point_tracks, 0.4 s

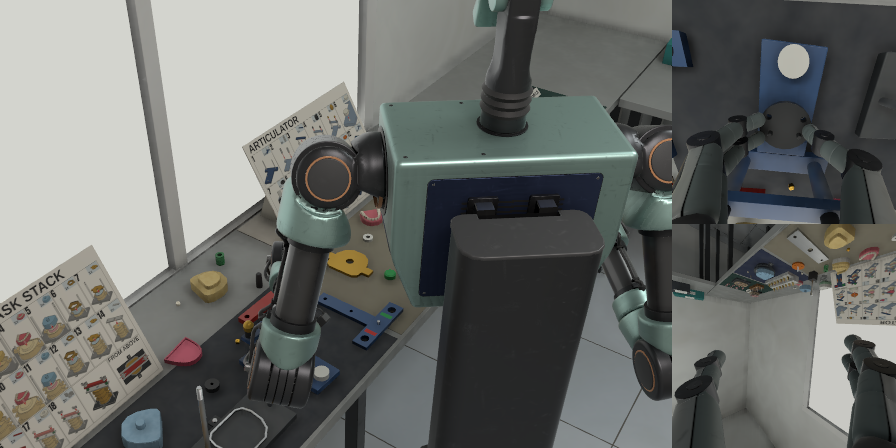R 437 -104 1636, -11 -37 92, -98 18 -4, 126, tips 0 -75 146, 12 74 147, -12 74 147. L -84 254 1622, 0 80 60, -58 49 -65, 41, tips 0 29 146, 12 -29 147, -12 -29 147. Base. Camera 2019, 0 -81 -59
0: (568.0, 192.3, 1.525)
1: (580.0, 166.5, 1.639)
2: (511.5, 179.1, 1.633)
3: (0.000, -0.075, 0.146)
4: (0.012, 0.074, 0.147)
5: (-0.012, 0.074, 0.147)
10: (292.3, 303.4, 1.550)
11: (284.9, 355.4, 1.602)
12: (303.1, 337.9, 1.642)
13: (0.000, 0.029, 0.146)
14: (0.012, -0.029, 0.147)
15: (-0.012, -0.029, 0.147)
base: (0.000, 0.000, 0.000)

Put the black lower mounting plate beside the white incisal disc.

10: (292.6, 305.8, 1.555)
11: (287.4, 355.4, 1.612)
12: (301.2, 342.1, 1.642)
13: (0.000, 0.007, 0.139)
14: (0.012, -0.013, 0.143)
15: (-0.012, -0.013, 0.143)
